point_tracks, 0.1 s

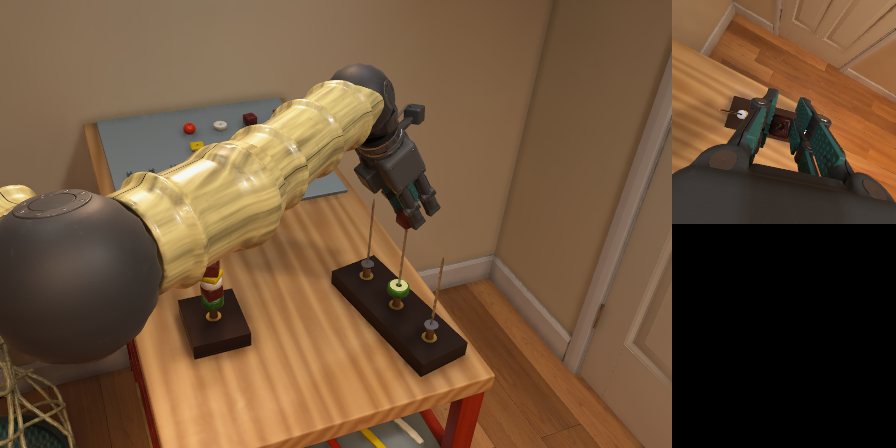R 116 -29 1035, 38 54 75, 55 52 -66, 26. Base. Camera 803, 5 -81 -59
0: (387.3, 153.7, 0.945)
1: (404.2, 196.1, 1.050)
2: (423.5, 211.5, 1.020)
base: (0.000, 0.000, 0.000)

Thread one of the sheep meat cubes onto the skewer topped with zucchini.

0: (386.7, 162.4, 0.953)
1: (404.1, 204.0, 1.057)
2: (421.9, 218.5, 1.029)
